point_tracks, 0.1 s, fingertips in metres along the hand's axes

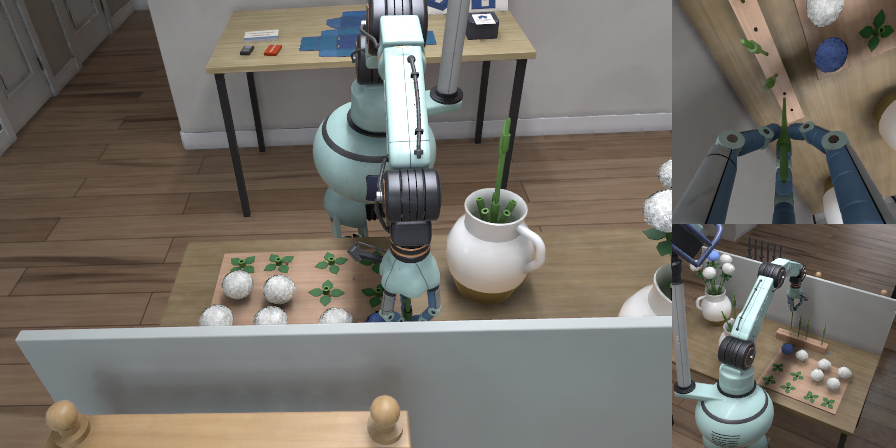R 120 154 927, 7 77 63, 82 -41 41, 7, tips 0 -12 146, 11 7 146, -9 5 145. Base. Camera 930, -6 -78 -63
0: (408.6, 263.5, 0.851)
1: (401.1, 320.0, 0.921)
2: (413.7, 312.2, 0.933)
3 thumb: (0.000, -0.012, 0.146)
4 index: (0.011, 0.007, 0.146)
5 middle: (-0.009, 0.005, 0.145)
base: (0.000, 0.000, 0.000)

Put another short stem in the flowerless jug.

0: (410.7, 260.0, 0.853)
1: (404.7, 315.6, 0.924)
2: (413.9, 309.9, 0.933)
3 thumb: (0.000, 0.004, 0.137)
4 index: (-0.009, -0.008, 0.131)
5 middle: (0.009, -0.006, 0.132)
